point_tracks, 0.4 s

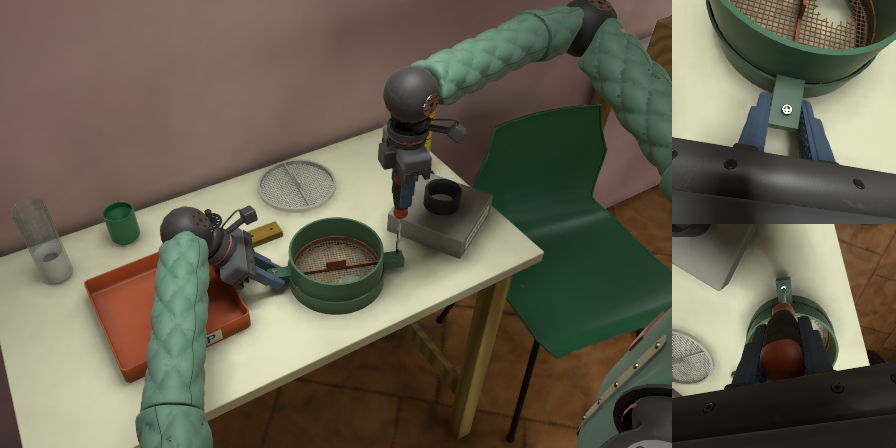R 119 -53 1142, 0 73 69, 30 66 -69, 28. L -117 101 1227, 70 42 58, 19 67 -72, 26. Camera 940, -1 -73 -68
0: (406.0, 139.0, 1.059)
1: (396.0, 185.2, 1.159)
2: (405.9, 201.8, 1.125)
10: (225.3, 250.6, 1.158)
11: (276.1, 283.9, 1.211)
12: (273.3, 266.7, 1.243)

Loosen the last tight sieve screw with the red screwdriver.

0: (406.0, 139.5, 1.061)
1: (399.0, 190.4, 1.150)
2: (403.2, 197.3, 1.136)
10: (225.3, 250.4, 1.157)
11: (276.9, 288.3, 1.202)
12: (272.5, 262.1, 1.252)
